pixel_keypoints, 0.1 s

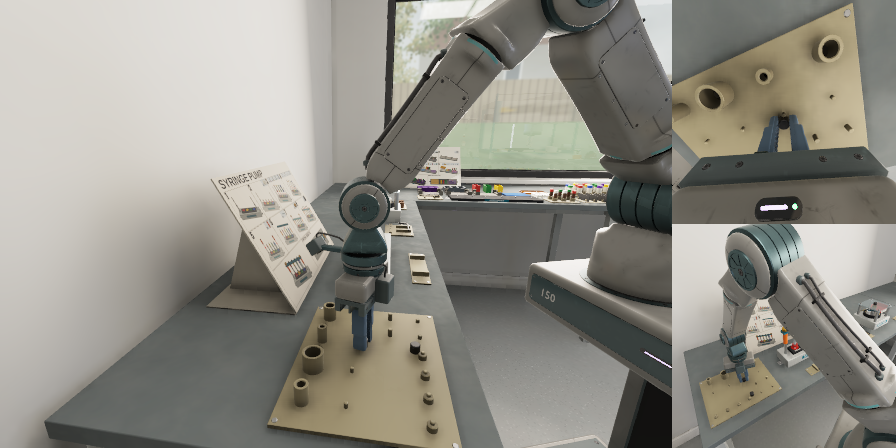R 44 185 521, 1 97 26, 43 -24 87, 15. Camera 338, -1 -96 -26

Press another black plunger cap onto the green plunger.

R526566500524674513527663488
